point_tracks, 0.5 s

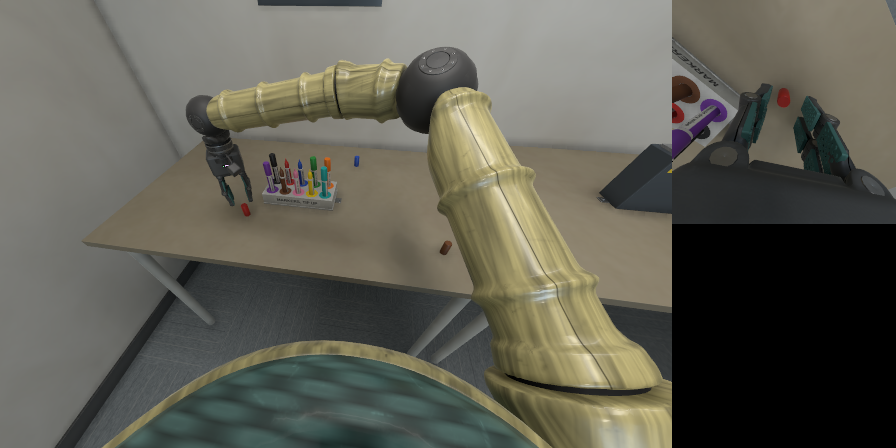R -295 -90 685, 0 69 73, -93 26 -24, 41. Base. Camera 518, 0 -69 -72
0: (224.4, 158.5, 0.598)
1: (248.9, 191.4, 0.692)
2: (228.1, 196.0, 0.678)
base: (0.000, 0.000, 0.000)

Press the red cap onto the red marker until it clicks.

0: (226.0, 162.2, 0.606)
1: (249.9, 194.2, 0.701)
2: (229.4, 198.9, 0.686)
